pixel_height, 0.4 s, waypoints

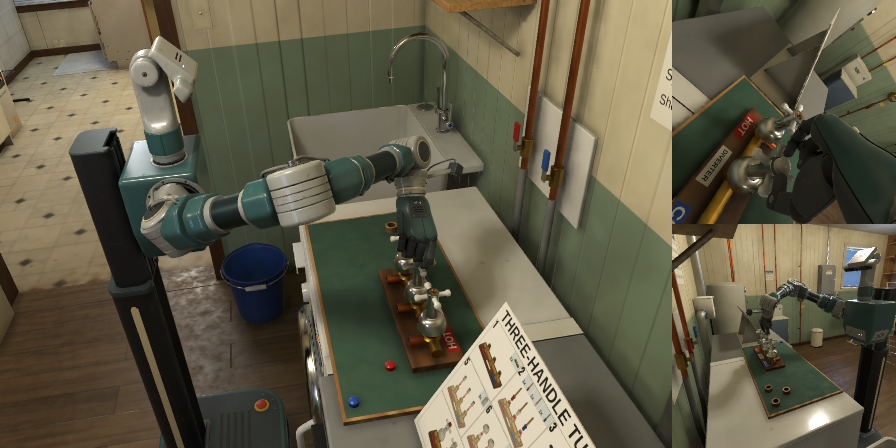R 121 734 952, -15 99 -3, 20 0 -98, 13, tips 18 27 107, 18 65 108, 6 45 65, -10 42 58, -22 41 53. Base. Camera 903, -4 55 83, 100 6 0

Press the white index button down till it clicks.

R416257179500501500501t500500500i499502500m500499508r500498503l500499503 B500500501
